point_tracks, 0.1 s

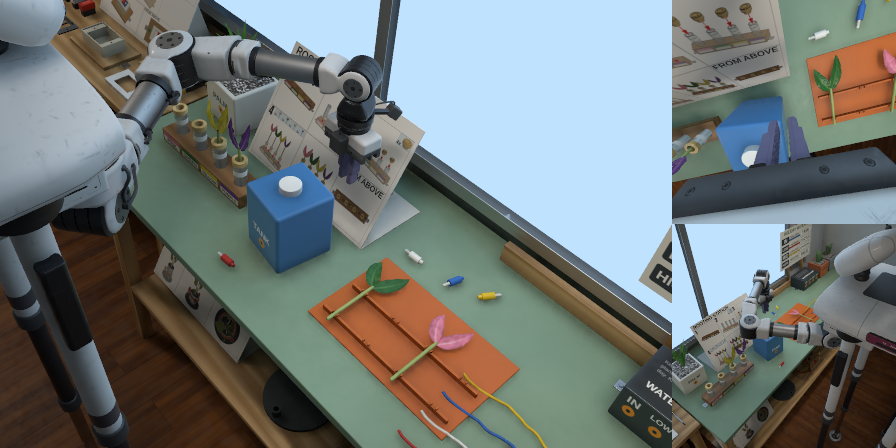R 24 -99 1378, -9 70 71, 63 59 -50, 14. Base. Camera 1156, 6 -69 -72
0: (353.1, 124.7, 1.294)
1: (341.4, 168.5, 1.387)
2: (352.3, 177.8, 1.370)
base: (0.000, 0.000, 0.000)

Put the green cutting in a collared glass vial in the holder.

0: (377.2, 148.1, 1.299)
1: (355.9, 193.8, 1.380)
2: (367.2, 203.3, 1.363)
